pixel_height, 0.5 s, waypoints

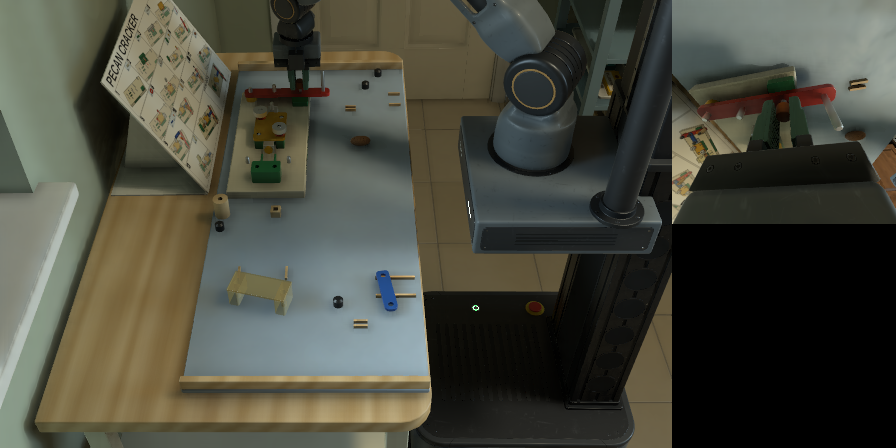R -98 946 1408, 0 100 1, 100 0 -1, 16. Base. Camera 1025, -2 70 72, 100 2 0

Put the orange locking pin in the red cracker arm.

R299084067499499501484 B500500500
